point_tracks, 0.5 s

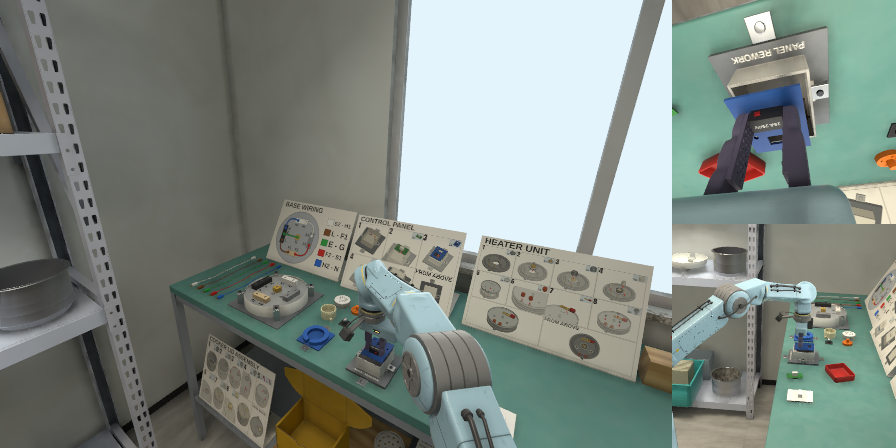R 91 319 799, 0 95 32, -82 -18 54, 27. Base. Camera 1473, 0 -95 -31
0: (371.4, 305.0, 0.761)
1: (377.6, 348.2, 0.786)
2: (361.7, 341.1, 0.811)
base: (0.000, 0.000, 0.000)

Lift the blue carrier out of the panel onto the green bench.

0: (418.8, 316.9, 0.727)
1: (418.4, 359.2, 0.760)
2: (410.7, 355.9, 0.771)
